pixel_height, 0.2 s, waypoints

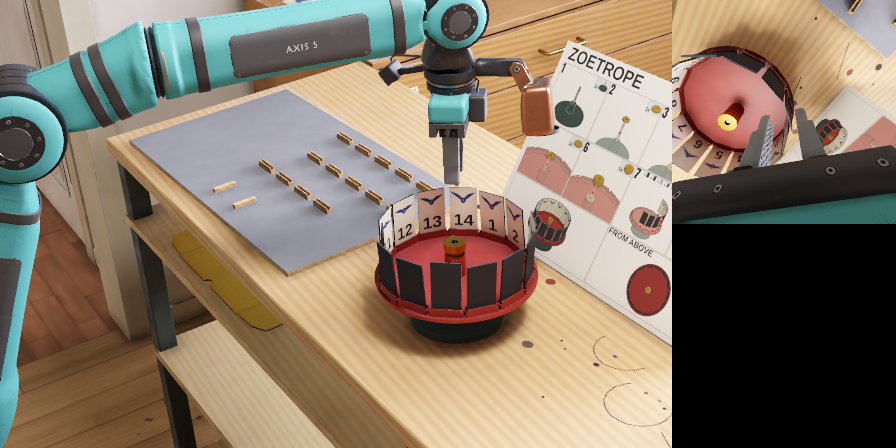R 103 714 1344, 0 100 -1, 21 1 98, 27. Camera 888, -4 51 86, 100 8 0

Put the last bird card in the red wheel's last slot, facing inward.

R411156202500500500500
